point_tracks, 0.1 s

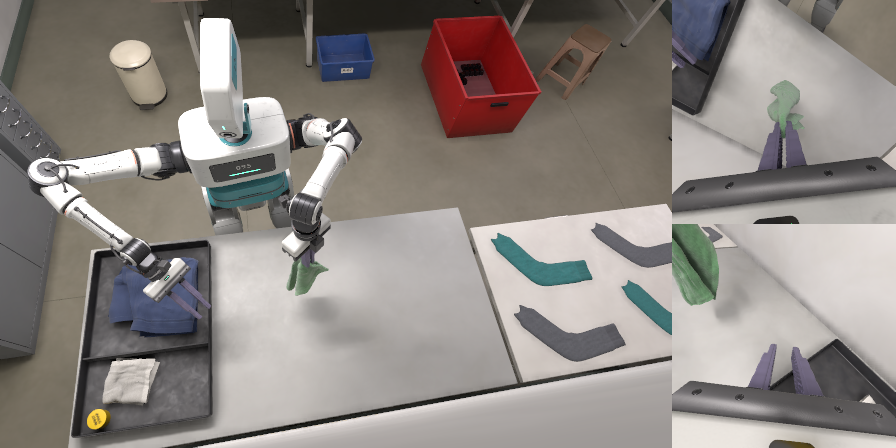R -407 261 1214, 57 71 41, -55 70 -45, 28. L -78 101 1108, -4 52 85, 66 -63 41, 7. Base. Camera 1429, 7 -45 -89
0: (171.7, 283.4, 1.164)
1: (206.4, 302.6, 1.224)
2: (195.2, 315.4, 1.203)
10: (306.0, 238.3, 1.006)
11: (310.3, 256.2, 1.114)
12: (303.7, 262.6, 1.103)
base: (0.000, 0.000, 0.000)

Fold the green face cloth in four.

0: (154.3, 288.2, 1.152)
1: (188.8, 310.0, 1.207)
2: (176.1, 322.3, 1.186)
10: (306.0, 238.3, 1.006)
11: (310.5, 256.0, 1.114)
12: (303.6, 262.8, 1.102)
